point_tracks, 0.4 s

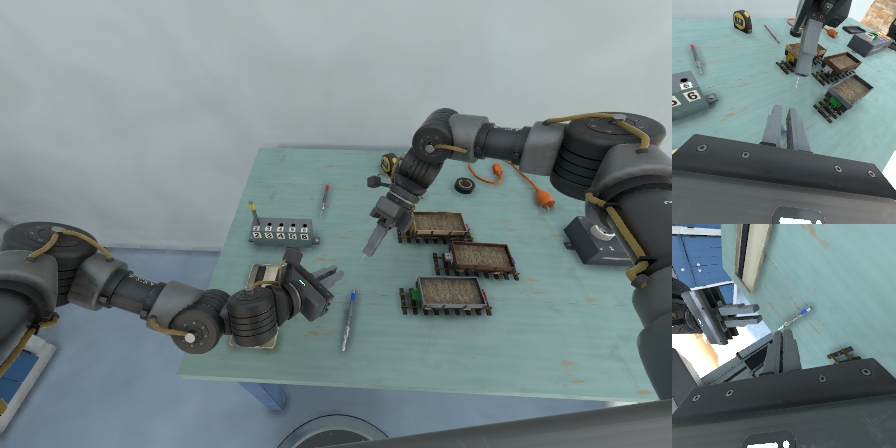R 75 58 644, -48 85 22, 47 3 88, 1. L -2 107 624, 63 -20 75, 71 54 -46, 9. Base. Head -6 50. Camera 1485, 0 -64 -76
0: (397.2, 202.4, 0.618)
1: (367.0, 249.2, 0.635)
2: (370.5, 248.7, 0.654)
10: (292.7, 293.8, 0.534)
11: (338.8, 276.7, 0.617)
12: (329.2, 268.4, 0.631)
base: (0.000, 0.000, 0.000)
head: (-0.109, 0.870)

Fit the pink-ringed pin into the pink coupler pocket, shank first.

0: (426.8, 185.8, 0.625)
1: (403.4, 234.8, 0.660)
2: (405.3, 231.9, 0.682)
10: (266.1, 289.4, 0.515)
11: (312.9, 276.8, 0.609)
12: (302.8, 269.1, 0.622)
